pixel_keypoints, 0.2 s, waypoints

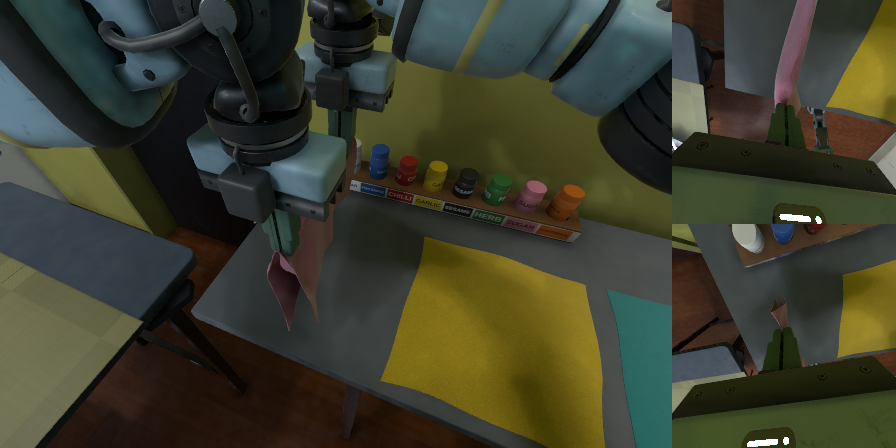R 8 -105 419, 0 67 74, 93 27 -24, 2. L -53 17 313, -1 66 75, 93 27 -23, 2. Base. Head -3 49. Camera 415, 0 -66 -75

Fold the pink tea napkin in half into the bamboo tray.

R508246502499384501511388503 L431373499457527502442520498 B476448500 E501500
